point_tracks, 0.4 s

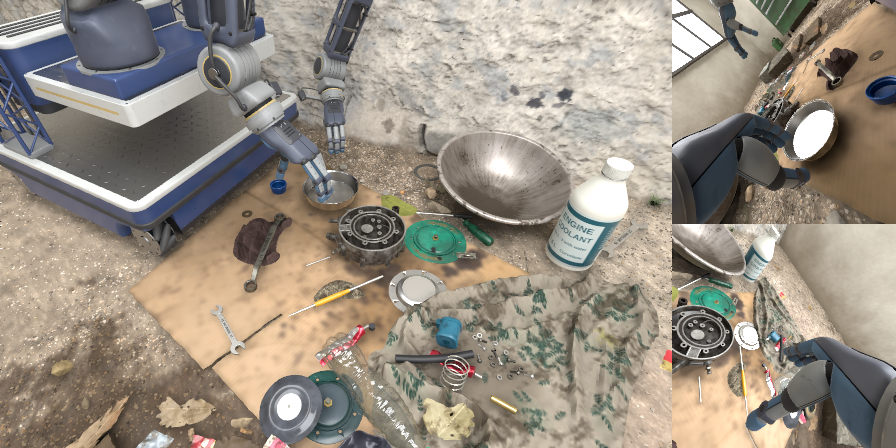R -58 -74 673, 2 74 68, 87 32 -37, 81, tips 13 -10 103, 18 89 104, 3 90 105, -11 90 102. L -11 -213 1047, 4 87 48, -11 -48 87, 43, tips 13 -11 104, 18 -67 105, 3 -67 105, -10 -68 102. Camera 657, -2 -74 -68
0: (296.2, 118.8, 0.591)
1: (279.1, 173.7, 0.691)
2: (327.1, 189.4, 0.654)
3: (0.013, -0.010, 0.103)
4: (0.018, 0.089, 0.104)
5: (0.003, 0.090, 0.105)
6: (-0.011, 0.090, 0.102)
10: (328.9, 100.6, 0.988)
11: (330.0, 142.2, 1.074)
12: (332.3, 149.1, 1.019)
13: (0.013, -0.011, 0.104)
14: (0.018, -0.067, 0.105)
15: (0.003, -0.067, 0.105)
16: (-0.010, -0.068, 0.102)

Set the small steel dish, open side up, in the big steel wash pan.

0: (296.1, 118.9, 0.591)
1: (279.1, 173.8, 0.691)
2: (327.1, 189.4, 0.654)
10: (326.9, 116.3, 0.997)
11: (328.6, 156.8, 1.081)
12: (328.5, 164.2, 1.025)
14: (0.018, -0.068, 0.105)
15: (0.003, -0.068, 0.105)
